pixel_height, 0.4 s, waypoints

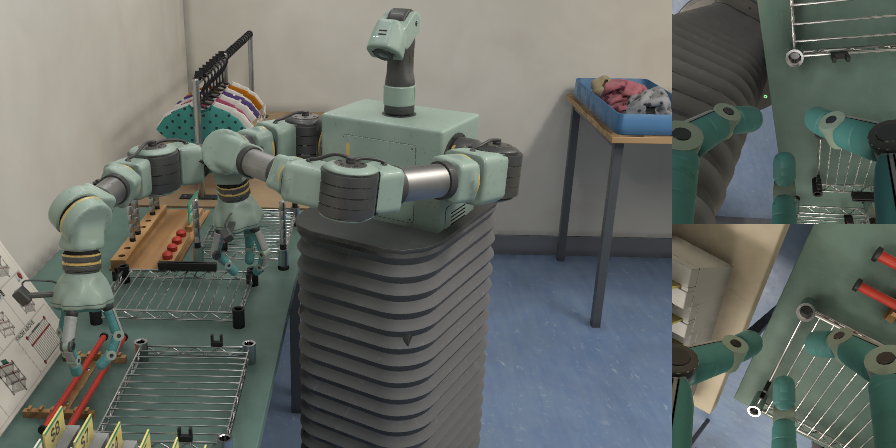R -401 669 1148, -1 97 -24, 14 24 96, 36, tips 0 -26 146, 22 13 146, -22 13 146. L -172 633 1459, 10 99 13, -91 14 -39, 36, tips 0 26 146, 23 -13 146, -22 -13 146. Base. Camera 850, 0 35 94, 100 0 0

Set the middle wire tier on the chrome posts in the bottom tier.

R090426059499499500501t500500500i501500500m500500500 L248336059500499500501t500500500i500500500m500500500 B500500500
